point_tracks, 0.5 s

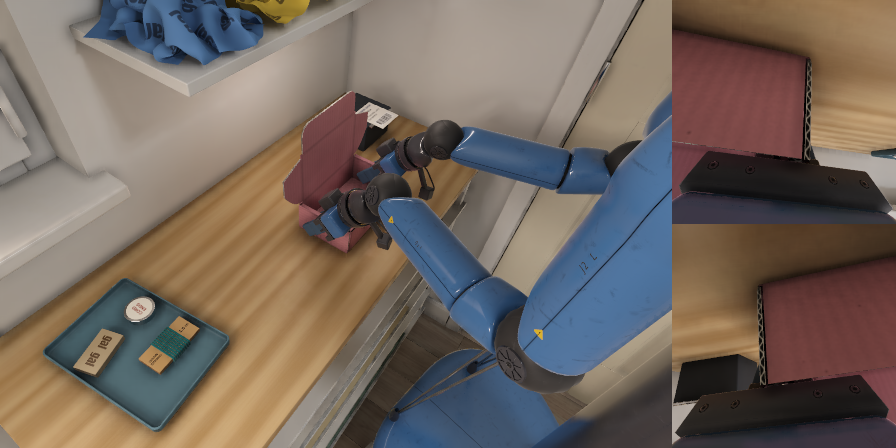R 70 -114 992, -60 20 77, -56 58 -59, 13. L -45 3 877, -58 21 78, -57 58 -58, 14. Base. Camera 674, 6 -68 -73
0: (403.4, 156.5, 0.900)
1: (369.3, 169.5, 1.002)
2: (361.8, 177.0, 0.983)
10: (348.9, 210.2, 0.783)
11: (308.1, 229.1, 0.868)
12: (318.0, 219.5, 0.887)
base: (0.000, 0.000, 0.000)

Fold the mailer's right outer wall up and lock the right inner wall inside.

0: (400.7, 157.5, 0.894)
1: (366.2, 171.4, 0.995)
2: (360.0, 177.6, 0.979)
10: (347.9, 211.6, 0.779)
11: (306.8, 229.1, 0.864)
12: (315.1, 220.9, 0.880)
